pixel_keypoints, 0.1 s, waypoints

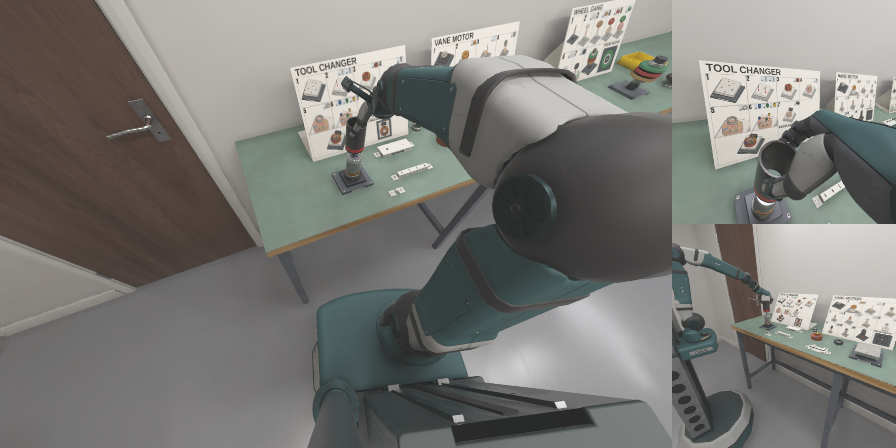R 60 -275 641, -42 32 85, 40 -78 48, 51, tips 15 12 124, 24 79 126, 6 79 126. Base. Camera 1483, 0 -52 -85

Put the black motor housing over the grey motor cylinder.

R545314533517371534524354522t502522496i499489499m500488497 B500500500
